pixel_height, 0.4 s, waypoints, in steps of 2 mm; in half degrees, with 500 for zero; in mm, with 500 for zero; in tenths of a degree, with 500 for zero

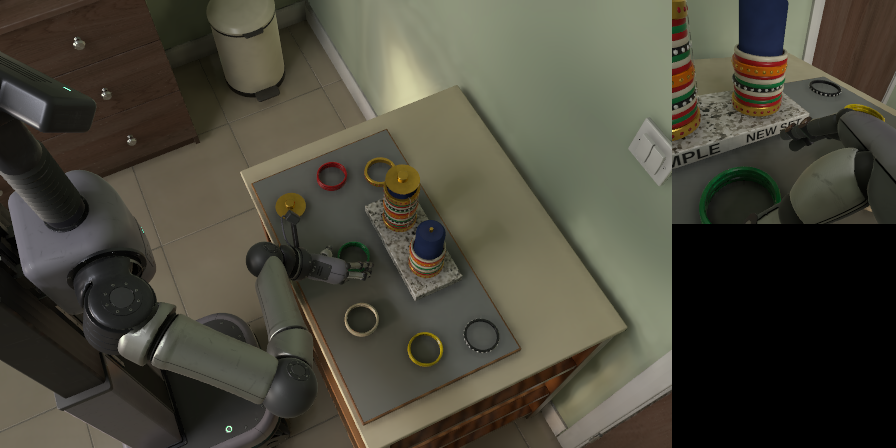R -30 1252 585, 39 74 54, 85 -7 -52, 81, tips 13 -8 104, 20 87 105, 6 86 105, -8 34 55. Base. Camera 2117, -4 88 47, 100 5 0

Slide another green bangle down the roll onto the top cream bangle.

R352254417500499500500t500500500i500500500m500500500r500500500 B500500500
